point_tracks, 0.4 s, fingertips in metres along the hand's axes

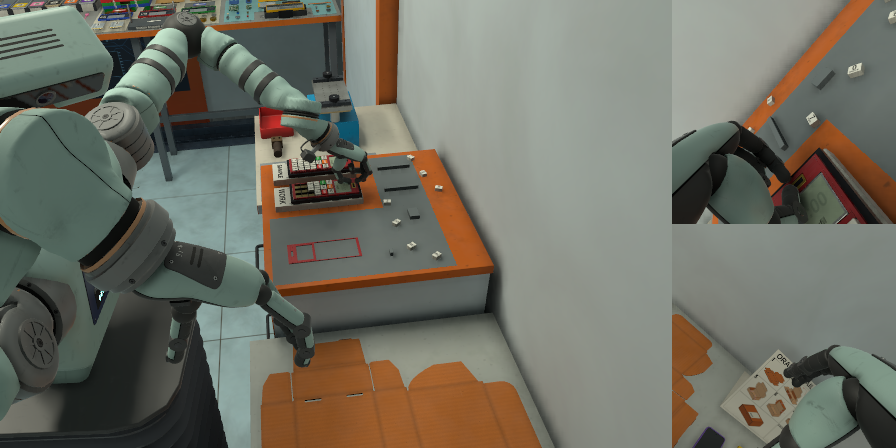R -77 98 471, 4 80 60, 100 -5 0, 81, tips 13 -10 103, 18 89 104, 3 90 105. L 39 -89 1311, 6 78 62, -99 14 -8, 0, tips 15 -29 91, 15 -47 92, 6 -37 57. Base. Camera 1666, -4 -80 -60
0: (211.5, 226.3, 0.400)
1: (173.1, 351.3, 0.472)
2: (300.8, 344.9, 0.471)
3 thumb: (0.013, -0.010, 0.103)
4 index: (0.018, 0.089, 0.104)
5 middle: (0.003, 0.090, 0.105)
10: (350.0, 134.5, 1.236)
11: (348.1, 183.0, 1.310)
12: (357.3, 181.8, 1.312)
13 thumb: (0.015, -0.029, 0.091)
14 index: (0.015, -0.047, 0.092)
15 middle: (0.006, -0.037, 0.057)
base: (0.000, 0.000, 0.000)

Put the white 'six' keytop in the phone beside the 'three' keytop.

0: (211.3, 226.3, 0.400)
1: (172.8, 351.3, 0.472)
2: (300.6, 344.9, 0.471)
10: (365.9, 121.3, 1.237)
11: (360.7, 171.6, 1.308)
12: (374.5, 169.4, 1.312)
13 thumb: (0.015, -0.023, 0.091)
14 index: (0.014, -0.056, 0.092)
15 middle: (0.006, -0.036, 0.061)
